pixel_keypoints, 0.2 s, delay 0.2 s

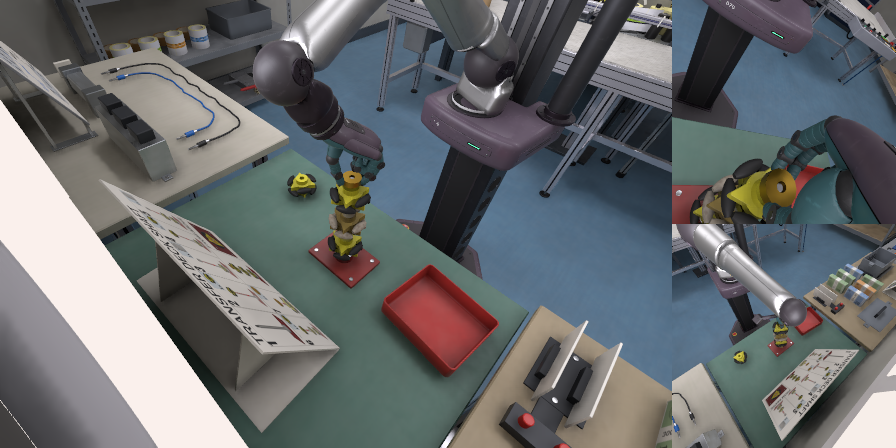R 29 -85 623, -4 67 74, 95 -20 23, 26, tips 15 26 124, 23 67 125, 6 66 125, -10 43 56, -22 42 51. Camera 655, 4 -67 -74

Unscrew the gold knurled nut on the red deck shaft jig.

R521341500499430502530427499t500492500i500508500m500508501r500500501l501500500
